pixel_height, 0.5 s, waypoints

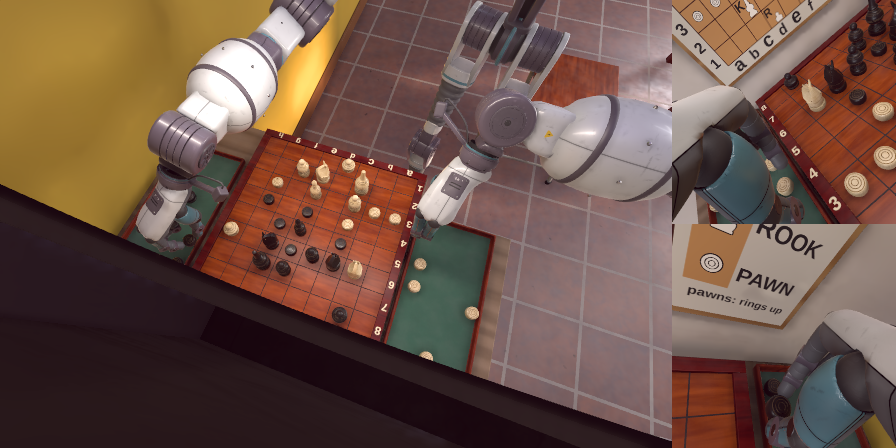R -343 664 240, -1 100 -1, -78 -1 -62, 12, tips 21 34 153, 24 79 155, 8 55 86. L 181 633 265, 0 100 0, 53 0 85, 21, tips 21 -29 154, 22 -87 155, 9 -54 93. Base. Camera 754, -1 93 38, 100 1 0

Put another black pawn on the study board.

R227238141500474499488t501503499i500497499m500500500 L460235154500504500501t500500500i500500500m500500500 B500500500
